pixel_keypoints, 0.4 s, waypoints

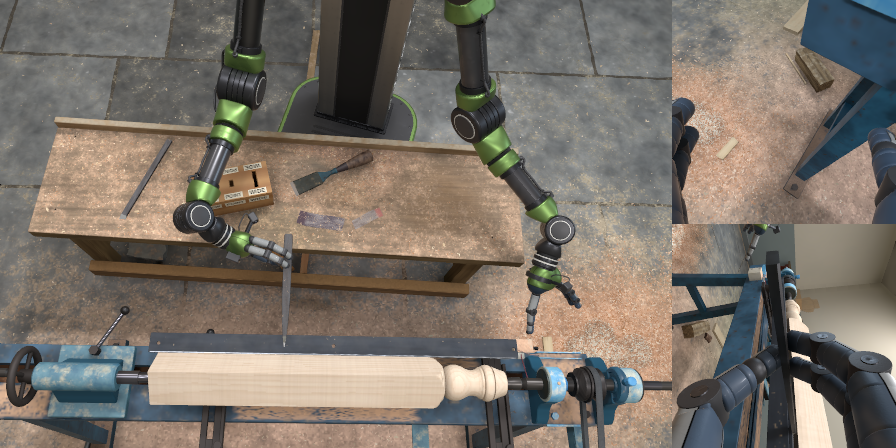R -121 88 1270, 94 34 -9, 5 -38 -92, 0, tips 0 -8 145, 12 9 146, -12 9 146. L 567 238 1399, 34 87 36, -87 43 -22, 126, tips 0 75 146, 12 -74 147, -12 -74 147. Base. Camera 1422, 5 -38 -92

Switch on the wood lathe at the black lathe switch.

R402528500449556500448552500t500522488i500476486m500478488 L706582498693659498736620498t500500500i500501501m500500500 B500500500
